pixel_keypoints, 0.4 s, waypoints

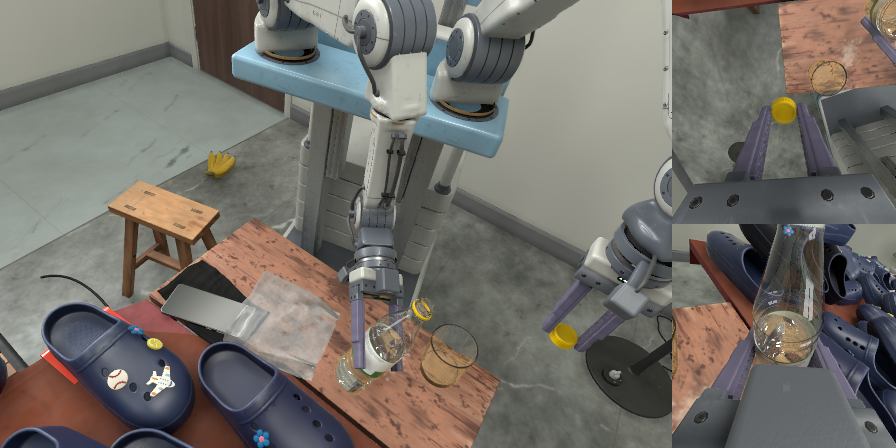R 64 206 607, -1 92 -40, -86 -21 -46, 57. L 295 138 518, -12 70 70, -80 -49 35, 30. Camera 1382, 12 -70 -70

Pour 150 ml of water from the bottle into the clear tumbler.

R545582529550701522522681509 L787574500713646497744673504
